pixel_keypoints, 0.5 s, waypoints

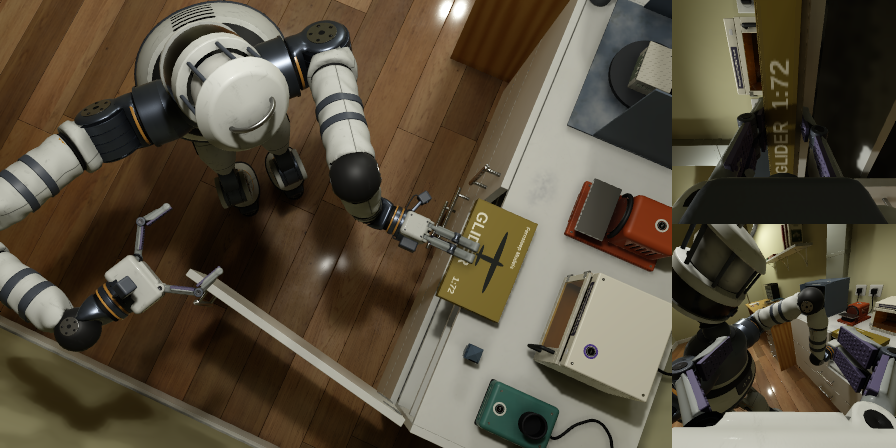R -229 22 986, 76 -62 18, 63 78 4, 120. L 275 59 1279, 91 41 -6, -1 16 99, 36. Camera 2098, 0 -16 -99

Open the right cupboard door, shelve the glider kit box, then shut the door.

R301588500 L535482520584517515586513523
